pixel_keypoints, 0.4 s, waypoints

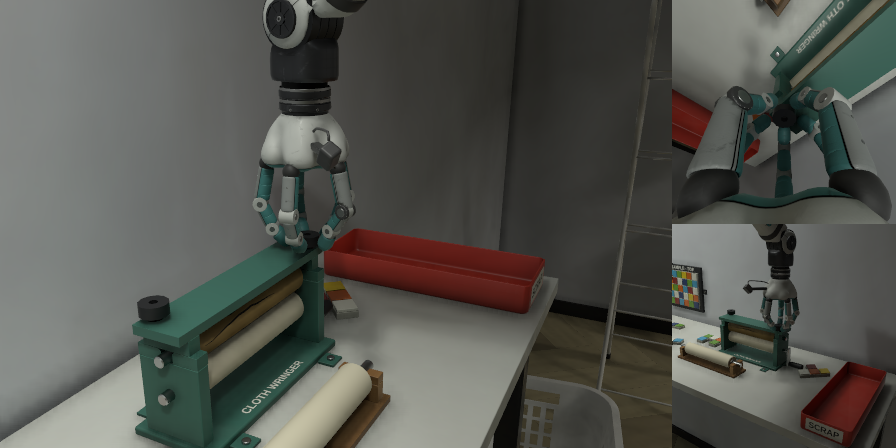R -35 12 779, 1 95 32, -80 -19 57, 35, tips 0 -26 147, 24 -8 146, 15 21 147, -15 21 146, -24 -8 146. Camera 409, 0 -95 -32

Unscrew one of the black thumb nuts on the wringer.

R469369500472525484469502515i500500500m500500500r500500500l500500500
